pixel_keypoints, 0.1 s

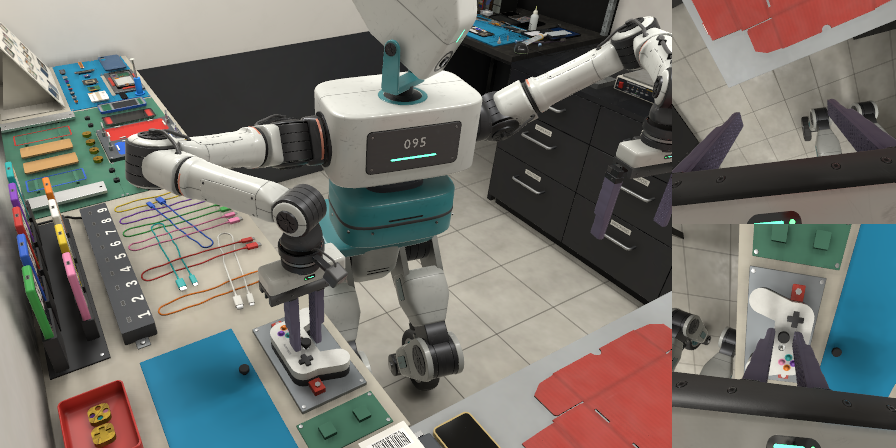R -51 192 950, 0 82 57, -87 28 -40, 27. L 539 0 1029, 0 82 57, -96 16 -23, 128. Base. Camera 766, 0 -82 -57

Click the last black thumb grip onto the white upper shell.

R465577490480651491455667490 L812413500 B500500500
